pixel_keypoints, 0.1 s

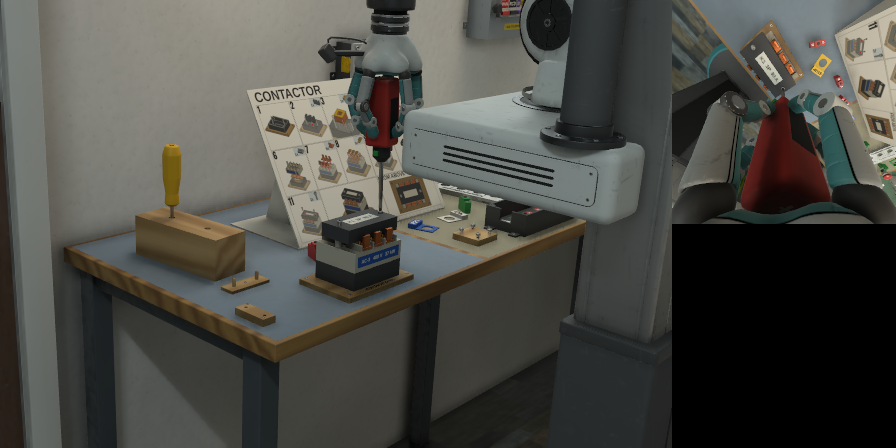R 79 -154 1475, -3 96 30, 66 -20 72, 36, tips 0 -29 145, 27 -15 146, 19 19 145, -2 22 144, -22 0 144. Base. Camera 548, 4 -95 -30

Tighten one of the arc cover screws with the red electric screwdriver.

R551242501540357504557353497t499535476i455521462m469468465r505455467l548500454 B500500500
